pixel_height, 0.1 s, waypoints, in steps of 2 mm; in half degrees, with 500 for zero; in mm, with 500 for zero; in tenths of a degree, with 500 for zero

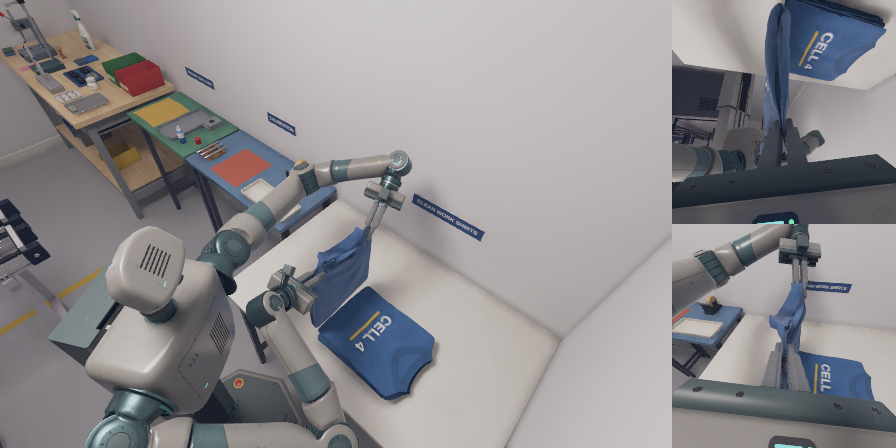R -52 897 614, 44 52 73, 80 14 -58, 8. L 100 897 768, -42 58 -70, 89 13 -43, 9. Base. Camera 1276, 0 74 67, 100 0 0

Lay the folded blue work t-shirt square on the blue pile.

R318277182500503500498 L368239182500505500497 B500500499
